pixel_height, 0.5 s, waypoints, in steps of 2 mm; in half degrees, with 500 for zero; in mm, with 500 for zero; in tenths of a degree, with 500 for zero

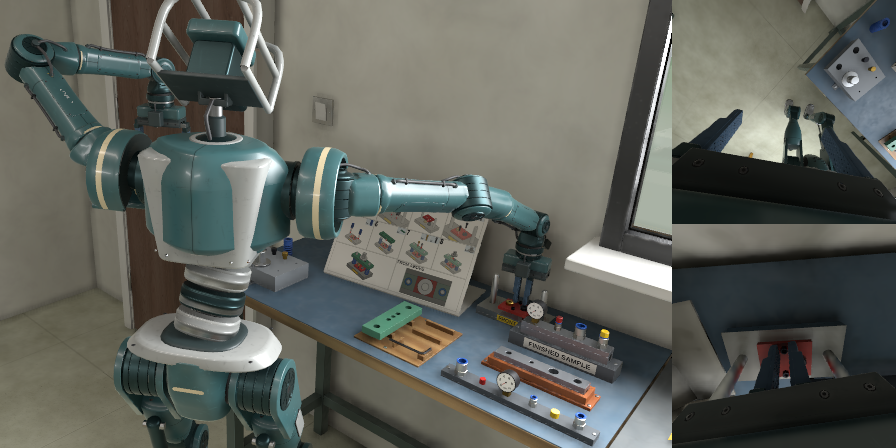R 511 748 1485, -1 100 -1, 86 0 -51, 13. L -421 437 1606, 0 100 0, 98 0 -18, 110. Base. Camera 1597, 2 36 93, 100 -5 0

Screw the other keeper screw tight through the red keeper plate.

R520296428501425500500 L162152581 B500500500
